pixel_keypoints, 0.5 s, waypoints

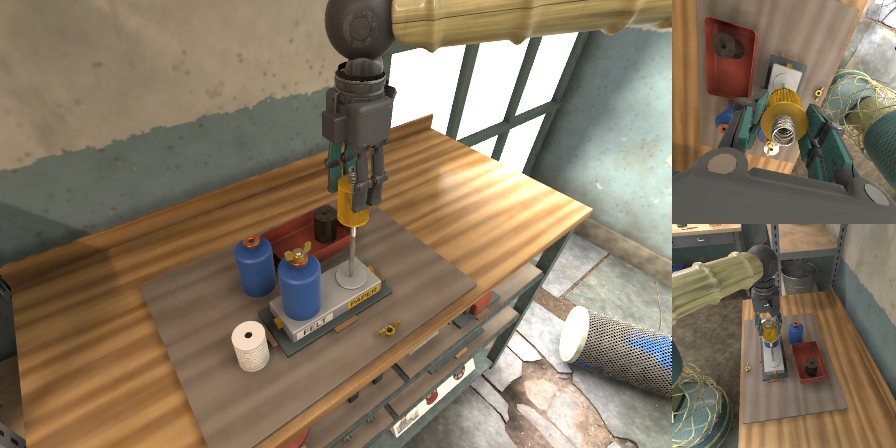R 28 -56 569, -1 76 65, 58 53 -62, 49. Camera 593, 1 -76 -65

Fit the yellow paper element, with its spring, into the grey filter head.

R521355529504446521529476528
